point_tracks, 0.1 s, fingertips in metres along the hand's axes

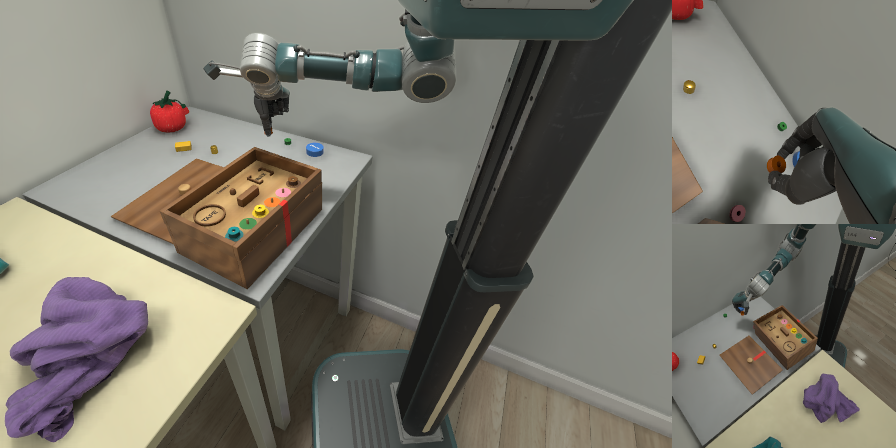R -169 -243 889, -2 73 68, -3 -68 73, 7, tips 15 30 124, 16 60 126, 7 44 64, -9 41 57, -22 41 51. Base. Camera 550, 3 -74 -67
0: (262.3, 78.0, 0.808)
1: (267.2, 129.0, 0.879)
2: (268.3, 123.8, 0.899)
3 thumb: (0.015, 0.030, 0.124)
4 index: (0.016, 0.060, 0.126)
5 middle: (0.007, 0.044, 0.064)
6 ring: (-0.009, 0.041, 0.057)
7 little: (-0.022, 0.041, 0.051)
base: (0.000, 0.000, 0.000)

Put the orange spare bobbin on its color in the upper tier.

0: (261.2, 80.6, 0.758)
1: (267.1, 133.8, 0.831)
2: (267.3, 129.7, 0.846)
3 thumb: (0.016, 0.042, 0.121)
4 index: (0.018, 0.048, 0.122)
5 middle: (0.007, 0.045, 0.062)
6 ring: (-0.010, 0.043, 0.056)
7 little: (-0.021, 0.041, 0.051)
